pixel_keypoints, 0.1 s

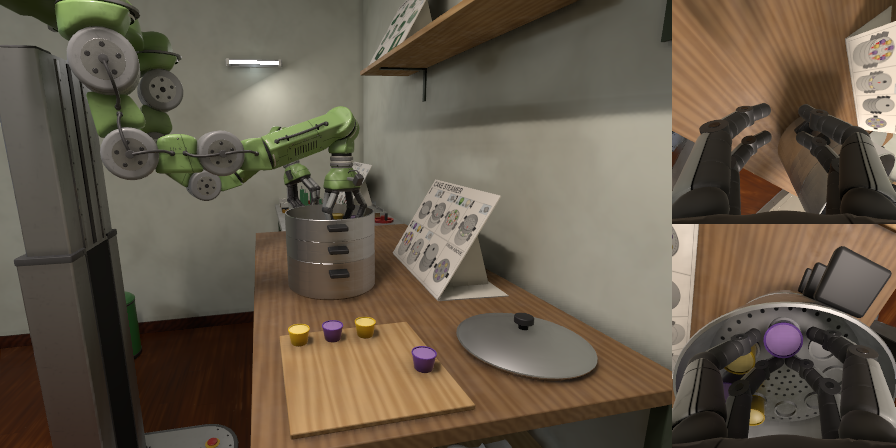R 17 0 1008, 2 98 21, -86 12 -50, 50, tips 18 -33 146, 18 33 147, -18 8 147, -18 -8 147. L -96 -63 1327, 38 93 3, 83 -32 -46, 30, tips 18 23 147, 18 -23 146, -18 -23 147, -18 23 146. Base. Camera 1242, -2 -98 -21

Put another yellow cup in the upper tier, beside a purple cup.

R505418492515484491495488494t500500500i500500500m500500500r500500500 L459424500477468500466475500t500501500i500500500m500500500r500500500 B500500500
